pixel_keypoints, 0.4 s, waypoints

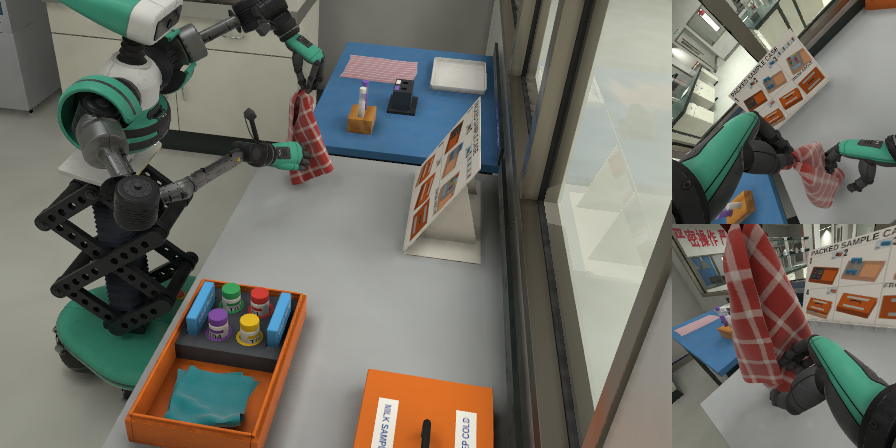R -129 -190 1938, -3 8 100, 99 -12 4, 38, tips 15 20 124, 21 73 125, 4 74 125, -13 74 122, -28 76 109. L -76 -359 1838, -4 83 55, -94 -21 25, 0, tips 14 -39 126, 21 -51 126, 4 -51 126, -13 -47 121, -27 -49 109. Base. Camera 1014, 4 -83 -55

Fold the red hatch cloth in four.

R450385502440400502463395502t500500500i500500500m500500500r500500500l500501500 L471230500t503479492i499512495m500506497r500499500l500500500
